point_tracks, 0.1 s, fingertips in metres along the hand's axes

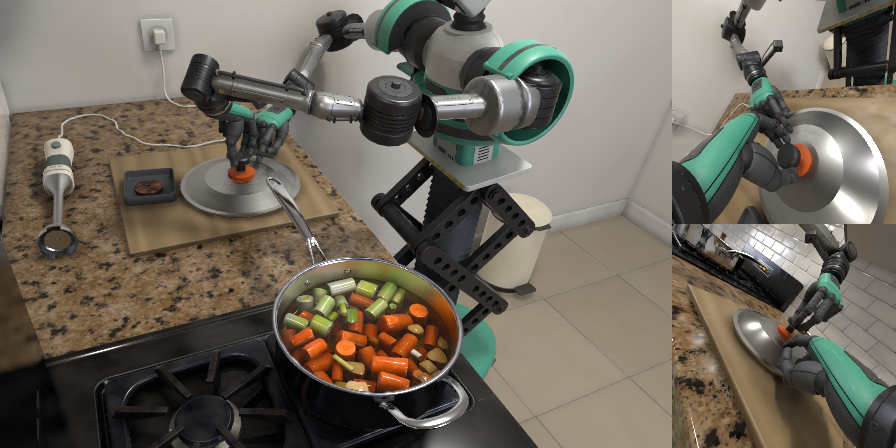R -162 -149 1235, -25 96 15, -34 6 -94, 0, tips 33 78 95, 28 109 121, 5 40 64, -10 37 59, -22 37 54. L -197 -143 1097, -6 81 58, -32 53 -79, 37, tips 14 -20 125, 24 -71 125, 6 -72 126, -10 -43 56, -22 -42 51. Base. Camera 1521, 7 -82 -57
0: (277.4, 108.3, 1.217)
1: (267.4, 159.4, 1.244)
2: (263.4, 159.0, 1.226)
3 thumb: (0.033, 0.078, 0.095)
4 index: (0.028, 0.109, 0.121)
5 middle: (0.005, 0.040, 0.064)
6 ring: (-0.010, 0.037, 0.059)
7 little: (-0.022, 0.037, 0.054)
10: (237.3, 98.9, 1.028)
11: (233.5, 160.0, 1.075)
12: (246.1, 148.2, 1.119)
13 thumb: (0.014, -0.020, 0.125)
14 index: (0.024, -0.071, 0.125)
15 middle: (0.006, -0.072, 0.126)
16 ring: (-0.010, -0.043, 0.056)
17 little: (-0.022, -0.042, 0.051)
base: (0.000, 0.000, 0.000)

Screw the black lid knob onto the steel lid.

0: (277.0, 109.1, 1.217)
1: (267.2, 160.2, 1.246)
2: (263.2, 159.8, 1.227)
3 thumb: (0.033, 0.079, 0.094)
4 index: (0.028, 0.106, 0.123)
7 little: (-0.022, 0.037, 0.055)
10: (237.1, 99.1, 1.028)
11: (232.6, 160.8, 1.072)
12: (246.3, 147.9, 1.121)
13 thumb: (0.014, -0.018, 0.125)
14 index: (0.024, -0.074, 0.125)
15 middle: (0.006, -0.074, 0.126)
16 ring: (-0.010, -0.042, 0.056)
